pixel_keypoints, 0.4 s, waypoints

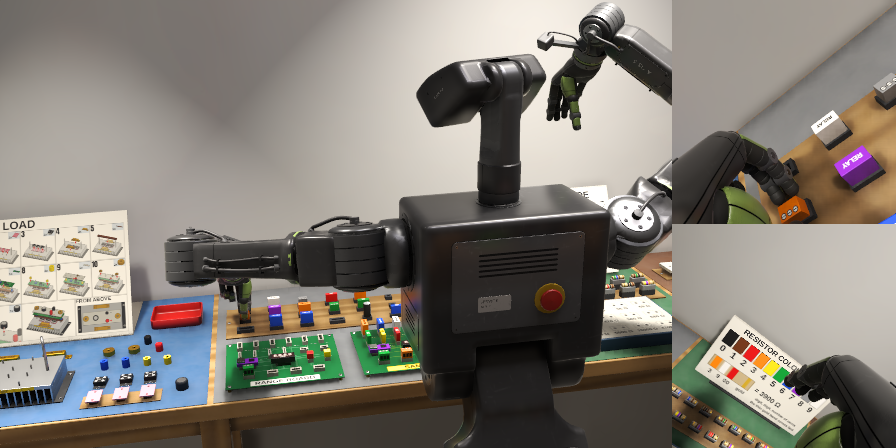R 476 -217 1502, 4 95 31, -13 -30 94, 96, tips 15 -12 123, 21 106 124, 4 106 125, -13 107 122, -28 104 102. L -219 208 1721, 4 94 35, 13 34 -93, 20, tips 15 -29 124, 24 -65 125, 6 -65 125, -10 -40 66, -22 -39 60. Base. Camera 753, -5 -95 -31

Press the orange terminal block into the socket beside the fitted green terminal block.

R729256500t500500500 L404561500408634502408625498t500496500i500505500m500505500r500500500l500500500 B500500500
